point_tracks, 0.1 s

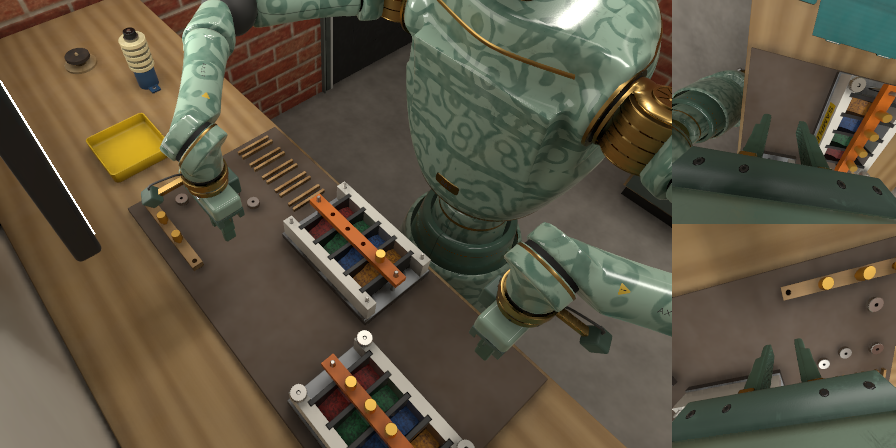R -198 4 838, 0 57 83, -64 -64 43, 30. L 222 163 670, -1 57 82, -76 53 -37, 36. Base. Camera 1597, 1 -57 -82
0: (207.0, 181.6, 0.739)
1: (229.6, 234.5, 0.827)
2: (214.2, 216.3, 0.848)
10: (521.9, 302.2, 0.571)
11: (480.6, 352.1, 0.659)
12: (506.3, 327.1, 0.680)
base: (0.000, 0.000, 0.000)

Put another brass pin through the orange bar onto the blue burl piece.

0: (176.5, 180.4, 0.751)
1: (201.5, 232.7, 0.839)
2: (187.1, 214.8, 0.861)
10: (521.9, 302.3, 0.571)
11: (480.7, 352.2, 0.659)
12: (506.4, 327.2, 0.680)
